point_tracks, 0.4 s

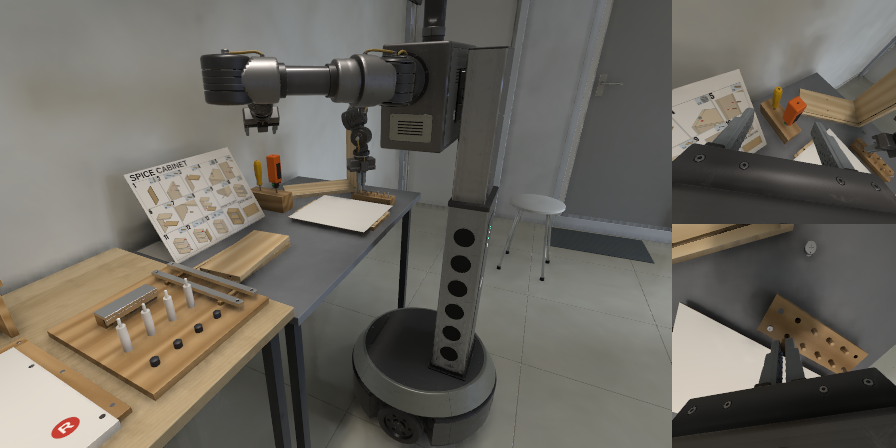R 107 -161 1522, 2 91 41, 96 -14 25, 6. L -259 -321 1233, -21 21 95, 96 -13 24, 80. Base. Camera 1279, -3 -91 -40
0: (360.2, 157.4, 1.473)
1: (357.2, 185.6, 1.519)
2: (363.0, 184.9, 1.525)
10: (260.3, 112.2, 1.118)
11: (274.4, 128.9, 1.245)
12: (245.1, 130.9, 1.221)
base: (0.000, 0.000, 0.000)

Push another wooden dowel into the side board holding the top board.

0: (340.2, 158.2, 1.427)
1: (338.5, 187.2, 1.473)
2: (343.2, 186.6, 1.478)
10: (260.2, 112.2, 1.118)
11: (274.3, 129.0, 1.245)
12: (245.0, 131.0, 1.221)
